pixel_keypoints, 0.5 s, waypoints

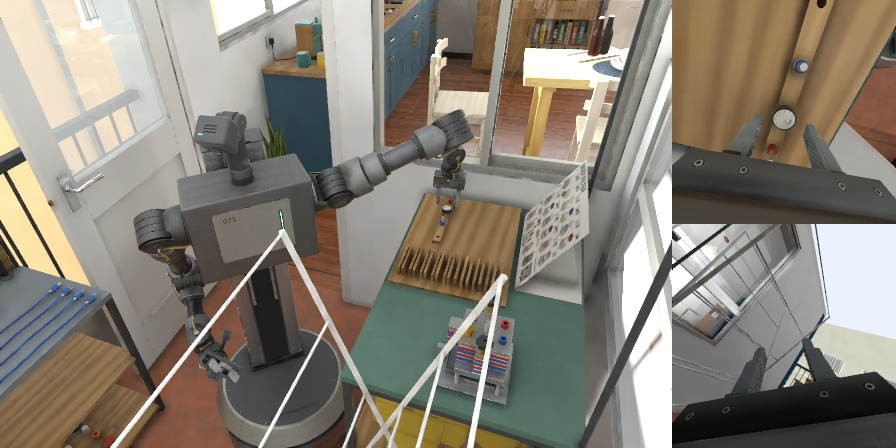R -300 408 1295, 41 -5 -91, -77 -55 -32, 50. L 416 -83 1764, 6 80 59, -95 -14 28, 57. Base. Camera 1862, -6 -80 -59

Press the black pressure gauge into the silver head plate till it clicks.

R382706500 L611436511 B500500500
